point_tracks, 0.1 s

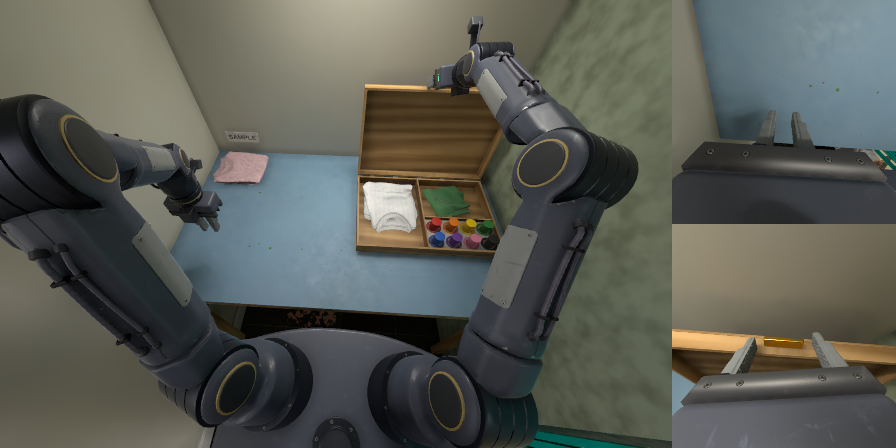R 309 -400 705, 4 -36 93, 99 -11 -9, 80. L -343 6 686, 0 57 82, 100 5 -3, 22. Base. Head 5 55. Camera 708, 0 -57 -82
0: (464.0, 72.2, 0.593)
1: (427.1, 83.3, 0.709)
2: (463.8, 77.5, 0.700)
10: (188.4, 196.3, 0.587)
11: (216.8, 225.6, 0.685)
12: (201.8, 224.8, 0.686)
base: (0.000, 0.000, 0.000)
head: (0.088, 0.961)

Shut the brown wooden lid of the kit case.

0: (463.6, 71.9, 0.594)
1: (426.9, 83.2, 0.710)
2: (463.3, 77.4, 0.702)
10: (188.3, 196.3, 0.587)
11: (216.8, 225.6, 0.685)
12: (201.6, 224.8, 0.686)
head: (0.086, 0.961)
